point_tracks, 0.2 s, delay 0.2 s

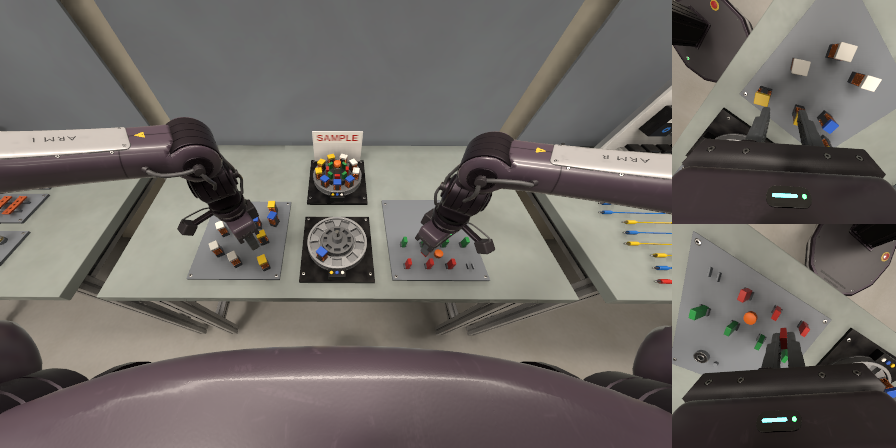R 239 64 593, 1 57 82, -81 48 -33, 9. L -223 38 591, 1 56 83, -62 -64 44, 39. Base. Head 0 55. Camera 610, 0 -56 -83
0: (445.3, 220.8, 0.494)
1: (431.0, 244.7, 0.597)
2: (423.4, 250.4, 0.588)
10: (231.0, 209.6, 0.492)
11: (243.7, 230.2, 0.604)
12: (254.1, 245.7, 0.578)
base: (0.000, 0.000, 0.000)
head: (0.000, 0.967)

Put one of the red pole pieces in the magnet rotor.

0: (408.7, 218.0, 0.499)
1: (398.8, 242.3, 0.602)
2: (395.1, 247.8, 0.593)
10: (190.4, 209.4, 0.504)
11: (211.2, 229.2, 0.618)
12: (217.7, 245.4, 0.589)
head: (0.001, 0.967)
